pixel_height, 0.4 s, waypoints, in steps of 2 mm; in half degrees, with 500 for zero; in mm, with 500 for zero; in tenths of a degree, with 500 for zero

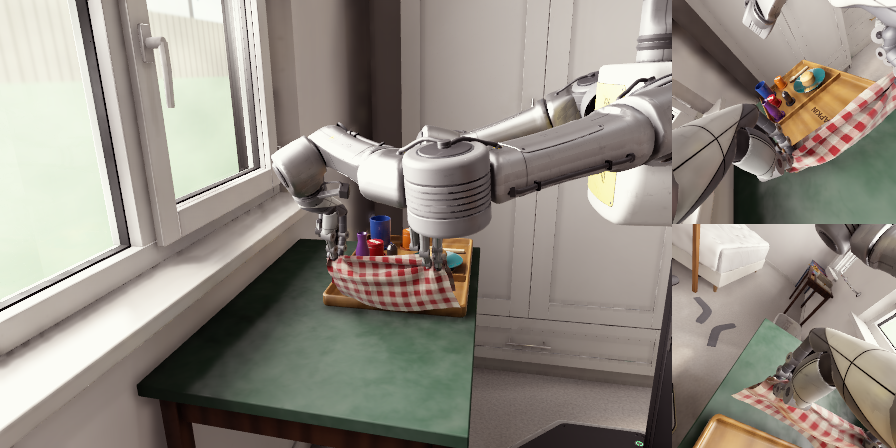R 170 351 883, 1 100 0, -37 1 -93, 0, tips 17 39 133, 25 53 135, 5 49 134, -11 47 60. L -21 351 958, -1 100 1, -37 0 -93, 0, tips 18 -48 132, 26 -60 136, 6 -56 134, -11 -47 60. Base. Camera 1242, -1 29 96, 100 5 0

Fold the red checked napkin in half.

R431270445499502501500t501516495i497490496m500493496r500500500 L327260445500502500500t501488495i497512495m500507495r500500500 B500500500
